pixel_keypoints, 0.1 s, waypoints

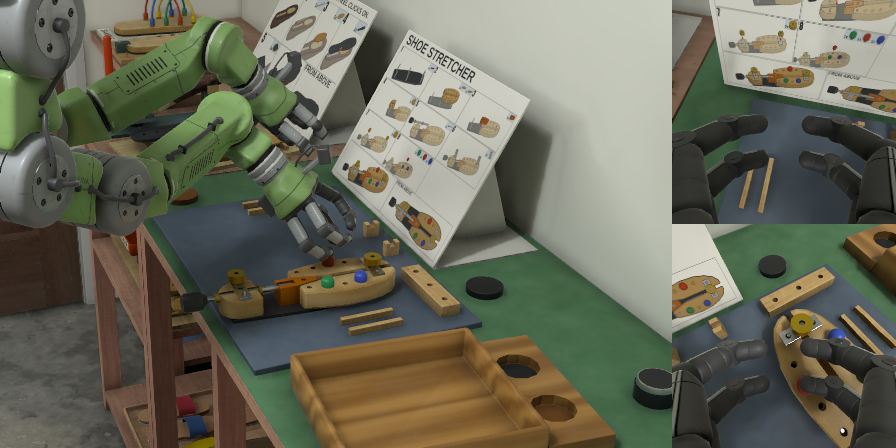R 13 28 1680, 69 69 22, -14 42 -90, 27, tips 18 -21 131, 18 22 131, -18 21 129, -18 -21 131. L -48 -141 1883, 55 53 65, 55 36 -75, 28, tips 18 22 130, 18 -21 130, -18 -22 131, -18 22 131. Base. Camera 816, 2 -90 -43

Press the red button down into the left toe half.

R452451502510524503504546500t500500500i500500500m500500502r500501500 L429310500479381499462368501t500500500i500500500m500500500r500500500 B500500500
